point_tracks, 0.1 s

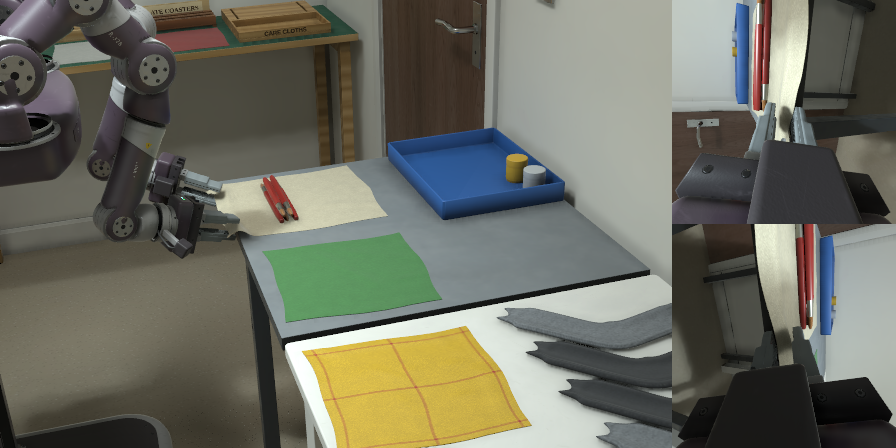R -199 5 1756, 81 6 59, 25 -94 -25, 22. L -246 -61 1902, 96 28 8, -29 85 43, 22. Base. Camera 766, -5 -90 -43
0: (169.4, 222.3, 1.686)
1: (225.6, 236.5, 1.761)
2: (230.5, 215.3, 1.751)
10: (155.2, 175.3, 1.893)
11: (210.5, 201.4, 1.911)
12: (215.3, 183.5, 1.893)
base: (0.000, 0.000, 0.000)

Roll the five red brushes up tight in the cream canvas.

0: (168.4, 221.1, 1.685)
1: (224.8, 234.9, 1.760)
2: (229.5, 214.4, 1.750)
10: (154.4, 173.6, 1.891)
11: (209.9, 199.4, 1.909)
12: (214.6, 182.1, 1.892)
